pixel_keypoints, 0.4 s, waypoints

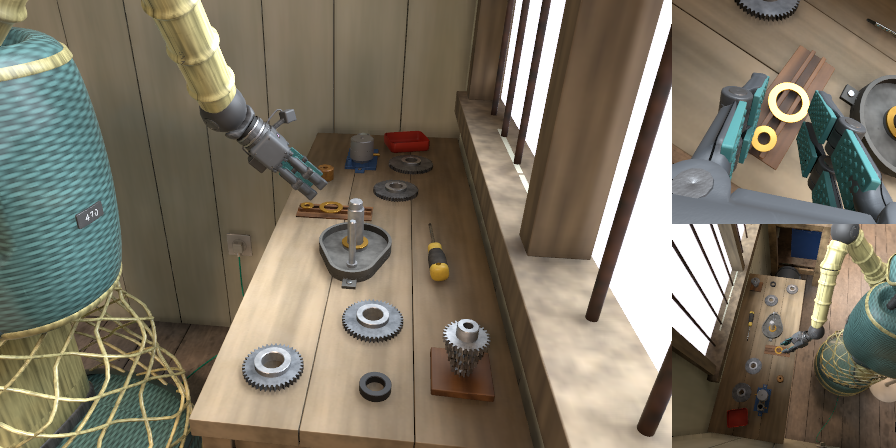R -52 -88 1083, 68 55 48, 22 47 -86, 38. Camera 521, 0 -87 -49

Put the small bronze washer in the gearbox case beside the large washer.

R430388510470433510474450511
